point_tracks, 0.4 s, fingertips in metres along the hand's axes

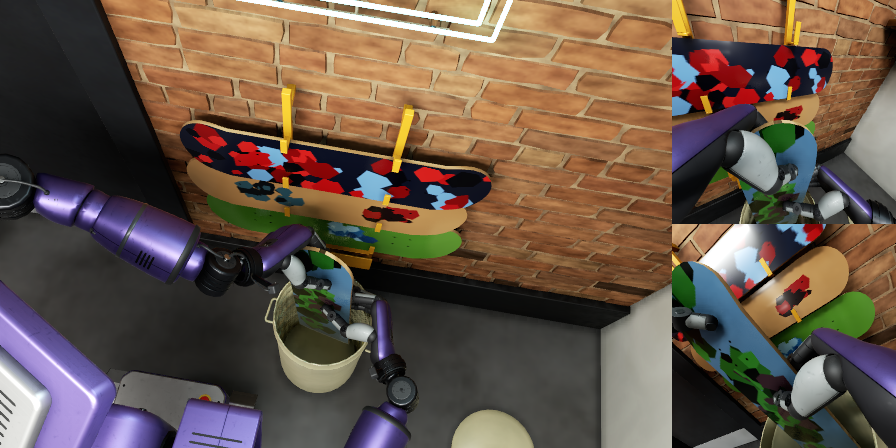R -12 224 1787, -84 -30 44, 47 -82 32, 4, tips 21 57 216, 39 87 219, 7 87 218, -22 87 213, -48 106 190. L -24 132 1604, 56 52 65, -34 86 -38, 3, tips 31 -59 216, 34 -89 219, 8 -88 218, -21 -95 211, -48 -112 190. Camera 2493, 5 -39 -92
0: (366.8, 315.6, 1.734)
1: (329.0, 303.8, 1.783)
2: (332.9, 296.7, 1.791)
3 thumb: (0.021, 0.057, 0.216)
4 index: (0.039, 0.087, 0.219)
5 middle: (0.007, 0.087, 0.218)
6 ring: (-0.022, 0.087, 0.213)
7 little: (-0.048, 0.106, 0.190)
10: (298.0, 251.3, 1.526)
11: (324.1, 277.7, 1.599)
12: (327.2, 269.8, 1.608)
13 thumb: (0.031, -0.059, 0.216)
14 index: (0.034, -0.089, 0.219)
15 middle: (0.008, -0.088, 0.218)
16 ring: (-0.021, -0.095, 0.211)
17 little: (-0.048, -0.112, 0.190)

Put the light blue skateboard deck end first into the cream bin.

0: (364.2, 316.4, 1.748)
1: (327.2, 304.8, 1.801)
2: (330.4, 298.9, 1.807)
3 thumb: (0.029, 0.090, 0.205)
4 index: (0.035, 0.067, 0.211)
5 middle: (0.007, 0.080, 0.214)
6 ring: (-0.021, 0.084, 0.211)
10: (297.8, 262.9, 1.599)
11: (322.9, 286.7, 1.674)
12: (325.4, 280.1, 1.682)
13 thumb: (0.028, -0.085, 0.208)
14 index: (0.034, -0.066, 0.208)
15 middle: (0.008, -0.084, 0.216)
